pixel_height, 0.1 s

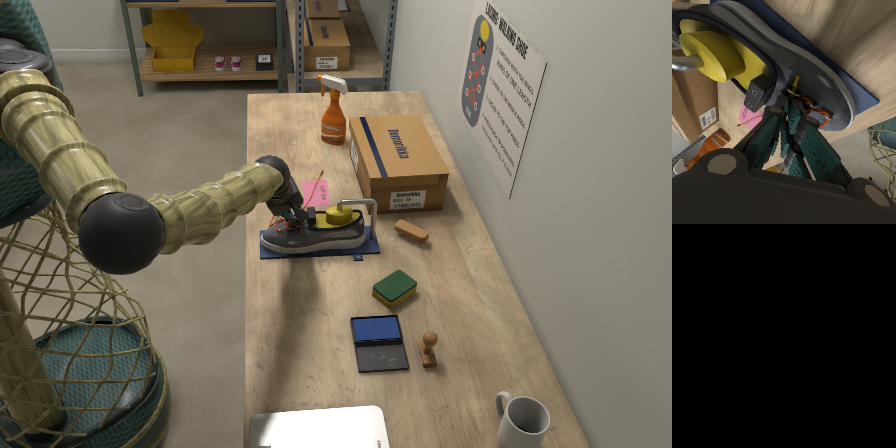R -73 929 1173, 19 85 50, -88 37 -30, 4. Base. Camera 1032, 2 63 77, 100 -4 0

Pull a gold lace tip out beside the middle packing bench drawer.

R293213103500500500498 B500500500
